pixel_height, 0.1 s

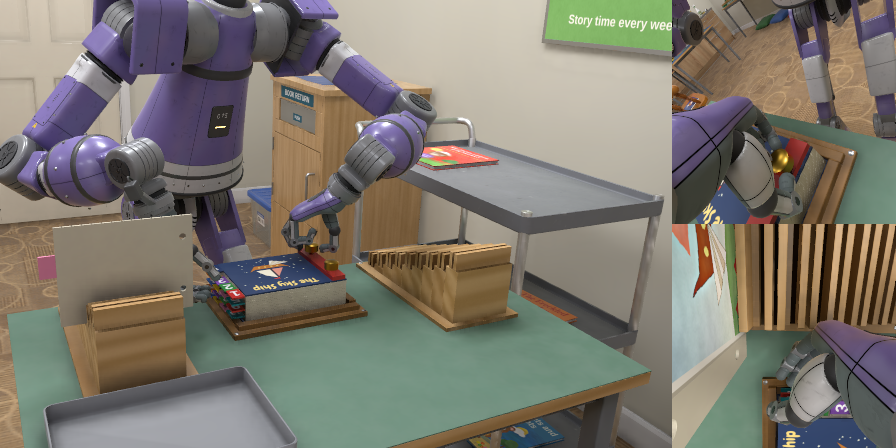R -189 446 1020, 86 50 -11, -49 87 6, 27, tips 15 26 124, 21 68 125, 4 68 125, -12 69 122. L -27 463 1229, 0 100 0, 98 0 -19, 18, tips 17 -24 106, 17 -70 108, 7 -44 74, -10 -41 66. Base. Camera 538, 1 31 95, 100 -4 0

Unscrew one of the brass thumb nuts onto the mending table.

R205284092500500500501t500500500i500501500m500500500r500500500 L309252076500559501501t500500500i500500500m500500500r500500500 B500500500
